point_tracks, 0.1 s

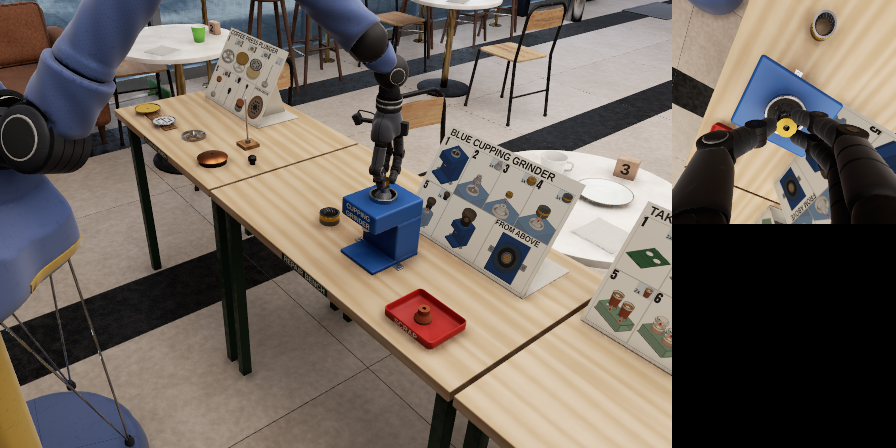R 117 -112 1446, -2 84 54, 42 -48 77, 16, tips 0 -20 176, 15 18 178, -15 19 177. Base. Camera 1683, 2 -84 -53
0: (386.1, 131.1, 1.382)
1: (380.3, 180.1, 1.432)
2: (385.8, 173.9, 1.460)
3: (0.000, -0.020, 0.176)
4: (0.015, 0.018, 0.178)
5: (-0.015, 0.019, 0.177)
base: (0.000, 0.000, 0.000)

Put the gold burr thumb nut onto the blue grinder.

0: (387.2, 131.9, 1.383)
1: (384.1, 181.9, 1.429)
2: (384.0, 173.9, 1.465)
3: (0.000, -0.023, 0.175)
4: (0.015, 0.022, 0.178)
5: (-0.015, 0.023, 0.177)
